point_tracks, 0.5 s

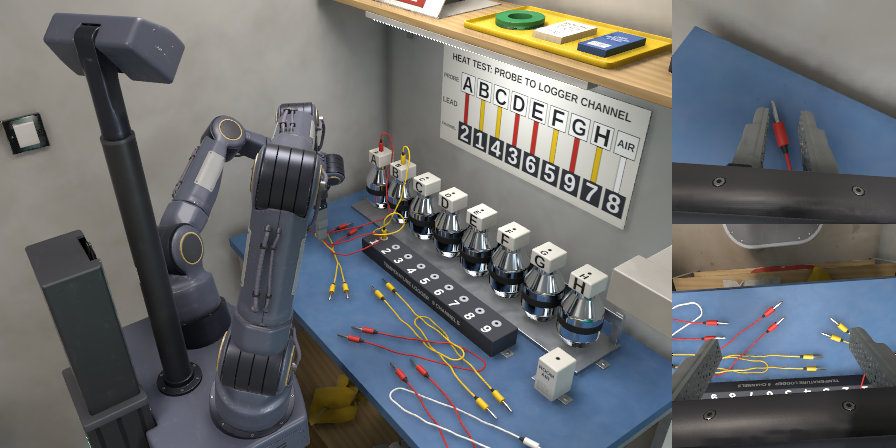R -62 -6 1291, 5 84 53, -55 -42 72, 110. L -124 -49 1847, -51 44 74, 58 -46 67, 25. Base. Camera 1030, -5 -84 -54
0: (300.8, 168.7, 1.227)
1: (322.0, 233.7, 1.244)
2: (289.7, 207.4, 1.338)
10: (312.6, 187.1, 1.758)
11: (297.9, 203.3, 1.862)
12: (288.4, 210.0, 1.832)
base: (0.000, 0.000, 0.000)

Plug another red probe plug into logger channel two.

10: (315.6, 192.7, 1.781)
11: (297.7, 210.1, 1.878)
12: (290.3, 217.4, 1.844)
